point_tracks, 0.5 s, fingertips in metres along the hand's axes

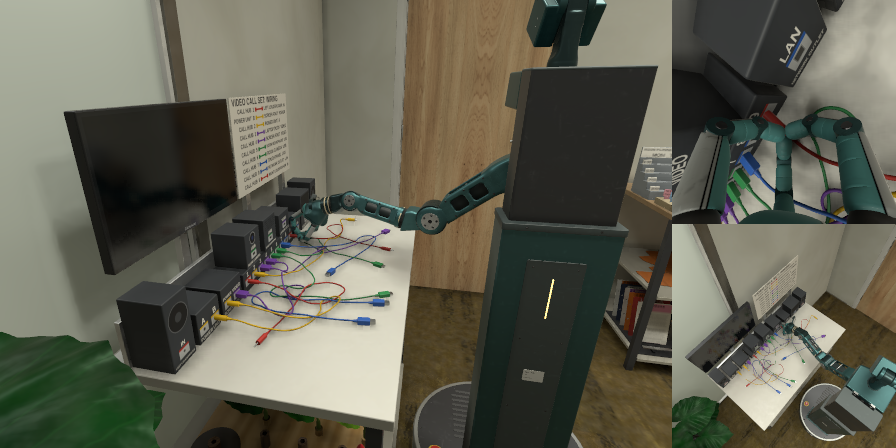R -134 44 1333, -57 70 43, 78 63 1, 2, tips 0 -8 133, 9 5 136, -9 5 136. Base. Camera 535, -1 -94 -35
0: (315.9, 211.3, 1.282)
1: (294.8, 233.5, 1.333)
2: (299.7, 237.5, 1.334)
3 thumb: (0.000, -0.008, 0.133)
4 index: (0.009, 0.005, 0.136)
5 middle: (-0.009, 0.005, 0.136)
base: (0.000, 0.000, 0.000)

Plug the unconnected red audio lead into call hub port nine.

0: (316.4, 210.2, 1.280)
1: (293.1, 230.7, 1.331)
2: (302.4, 238.2, 1.332)
3 thumb: (0.000, -0.019, 0.137)
4 index: (0.016, 0.009, 0.136)
5 middle: (-0.016, 0.009, 0.136)
